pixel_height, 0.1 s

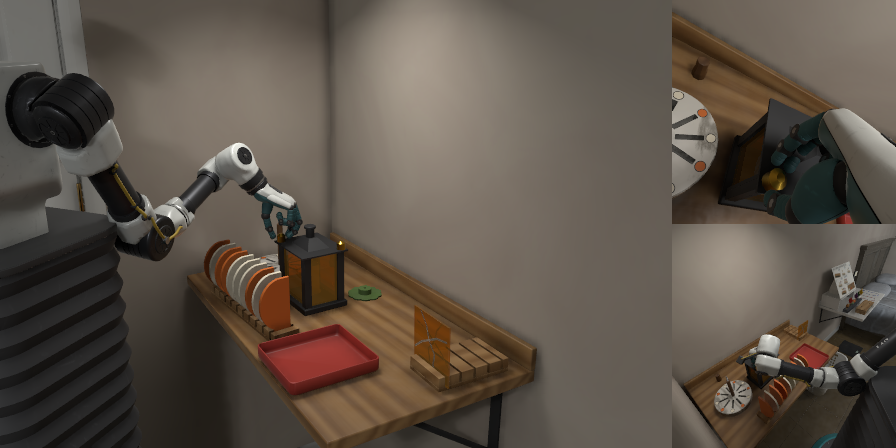R -145 492 1492, 0 100 0, 97 0 24, 24, tips 15 27 124, 23 66 126, 6 66 125, -10 40 66, -22 40 58. Base. Camera 666, 0 30 95, 100 1 0

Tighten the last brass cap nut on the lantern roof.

R280232173500500500497t500503500i500497500m500497500r500500500l500500500 B500500500
